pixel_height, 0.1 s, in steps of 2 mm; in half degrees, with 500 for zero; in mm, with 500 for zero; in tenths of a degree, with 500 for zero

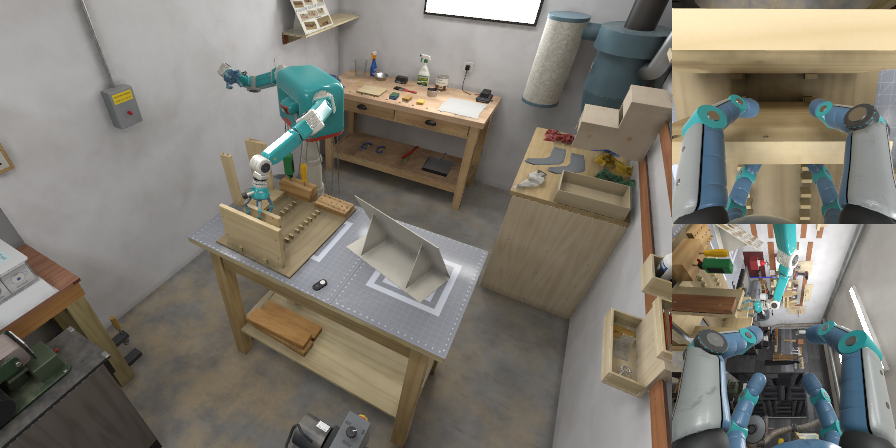R -547 714 2092, 47 0 -89, -63 -71 -33, 56, tips 0 -34 123, 35 0 123, 0 35 123, -35 0 123. L -325 982 1268, -14 97 -20, -96 -18 -21, 63, tips 0 38 123, 38 0 123, 0 -38 123, -38 0 123. Base. Camera 2123, 0 63 77, 100 0 0

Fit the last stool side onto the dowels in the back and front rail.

R234080705500500500499t500501500i500500500m500499500r500500500 L258212571500500500481t500488500i488500500m500512500r512500500 B500500500
